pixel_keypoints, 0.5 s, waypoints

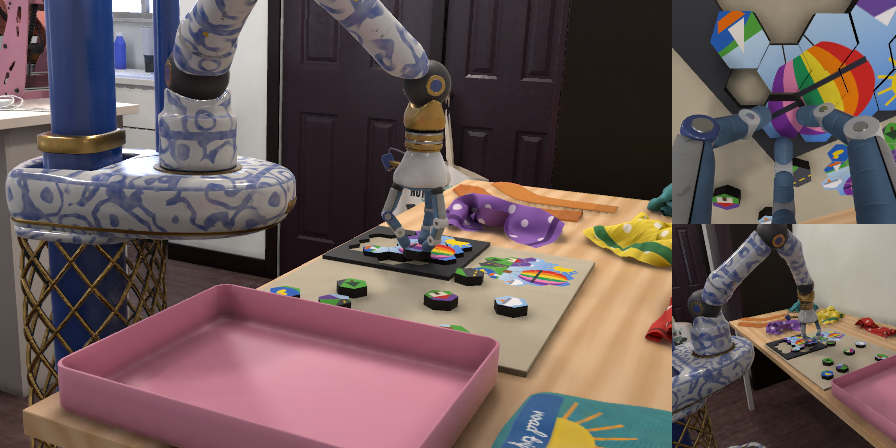R 135 26 1265, -2 97 25, 100 1 6, 27, tips 0 -21 145, 18 10 146, -19 10 146. Base. Camera 382, 3 -97 -24

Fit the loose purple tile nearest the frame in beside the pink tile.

R585423505572531505591531504t500516492i479488487m521488488 B500500500
